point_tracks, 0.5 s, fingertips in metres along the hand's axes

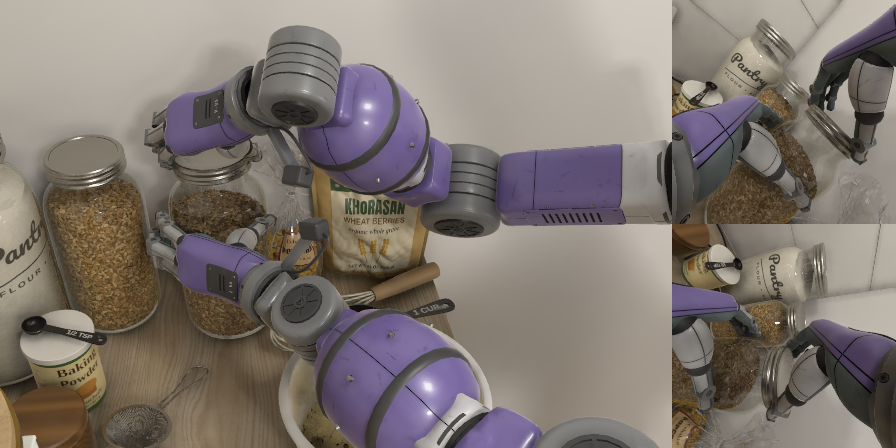R -141 -76 802, -3 20 98, -100 0 -3, 83, tips 10 0 126, 21 97 125, 4 99 126, -12 93 121. L -140 -2 822, -10 -41 91, 99 0 11, 96, tips 16 15 122, 21 -110 122, 4 -110 123, -12 -107 121. Camera 1583, 2 -79 -61
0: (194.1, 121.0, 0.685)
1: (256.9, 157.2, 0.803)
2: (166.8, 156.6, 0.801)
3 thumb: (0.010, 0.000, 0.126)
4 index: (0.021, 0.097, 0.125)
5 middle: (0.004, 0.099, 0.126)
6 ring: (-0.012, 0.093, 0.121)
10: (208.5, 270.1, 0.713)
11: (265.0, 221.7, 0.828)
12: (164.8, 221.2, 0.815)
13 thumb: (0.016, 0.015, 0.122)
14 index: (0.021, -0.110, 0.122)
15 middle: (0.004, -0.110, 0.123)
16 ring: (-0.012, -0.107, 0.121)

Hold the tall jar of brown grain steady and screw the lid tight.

0: (193.5, 121.1, 0.687)
1: (249.9, 157.1, 0.806)
2: (173.4, 156.9, 0.804)
3 thumb: (0.017, 0.044, 0.123)
4 index: (0.020, 0.070, 0.126)
5 middle: (0.004, 0.083, 0.125)
6 ring: (-0.013, 0.094, 0.121)
10: (207.6, 272.2, 0.709)
11: (264.6, 223.4, 0.824)
12: (163.9, 222.8, 0.812)
13 thumb: (0.013, 0.033, 0.110)
14 index: (0.021, -0.127, 0.110)
15 middle: (0.004, -0.128, 0.111)
16 ring: (-0.012, -0.128, 0.107)
